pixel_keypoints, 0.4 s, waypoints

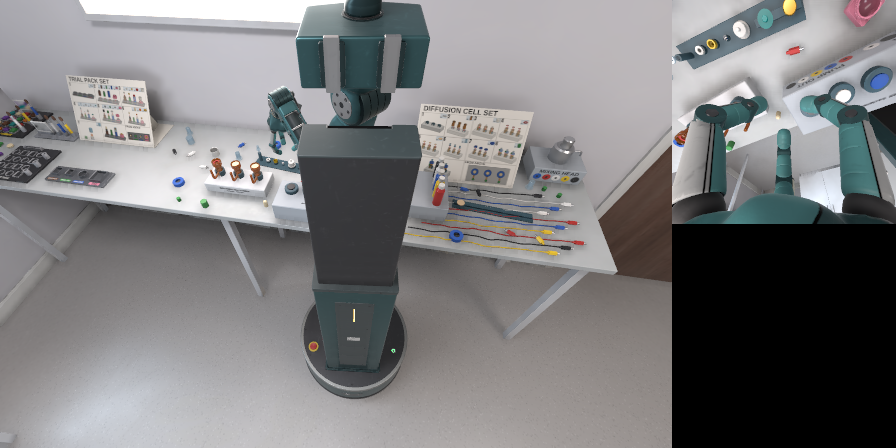R -189 -290 1207, 2 61 79, 36 73 -58, 45, tips 0 -31 152, 26 15 153, -27 15 152. Base. Camera 986, -3 -62 -79

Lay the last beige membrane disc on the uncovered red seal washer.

R485347485487381487487397484t500500500i500500500m500500500 B500500500
